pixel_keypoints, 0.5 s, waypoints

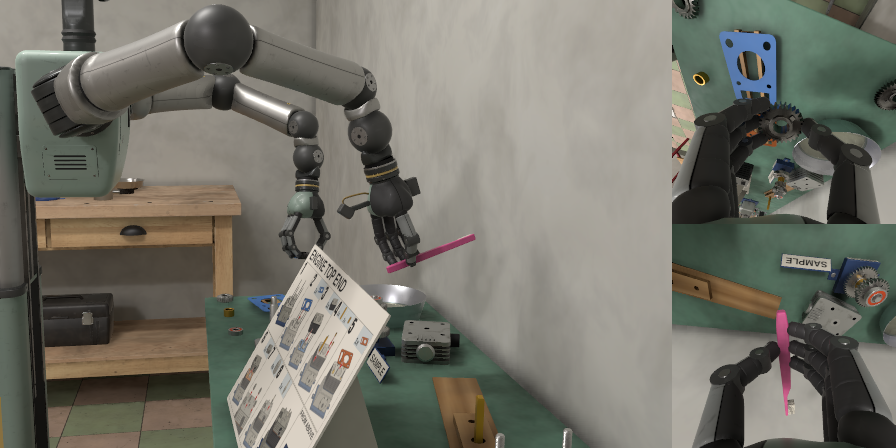R 127 59 1352, 29 94 20, -34 -9 94, 7, tips 0 -13 143, 23 12 146, 0 12 146, -23 11 146. L -76 68 1847, -4 99 -9, 91 7 41, 44, tips 0 28 144, 23 -24 146, 0 -33 147, -23 -25 146. Base. Camera 512, 1 -99 -17

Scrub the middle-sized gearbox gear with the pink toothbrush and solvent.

R547446601579521609569527594t500534477i500480490m500479490r500479490 L470468500477540498459539502t500484496i500503499m500518496r500507498 B500500500
